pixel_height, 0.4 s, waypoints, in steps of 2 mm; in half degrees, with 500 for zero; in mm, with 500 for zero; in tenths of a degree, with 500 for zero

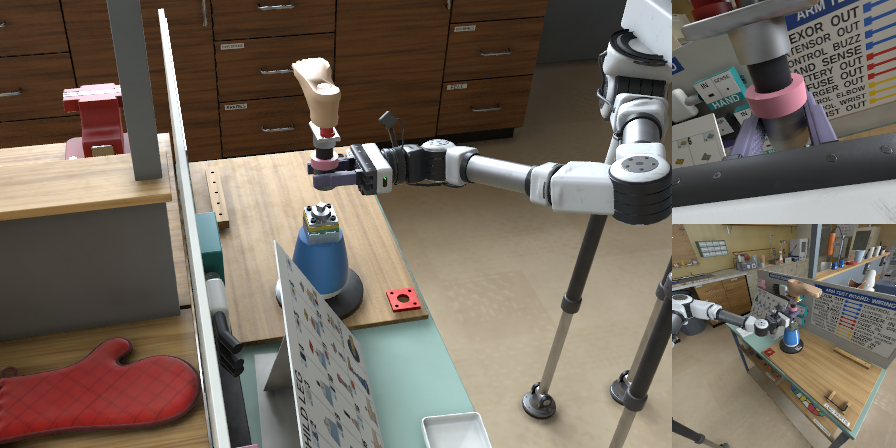R -12 786 1138, -97 0 -23, -23 13 96, 39. Base. Camera 1865, 2 62 79, 100 -3 0

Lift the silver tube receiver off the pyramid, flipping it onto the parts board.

R329140546427499484490 B500500500
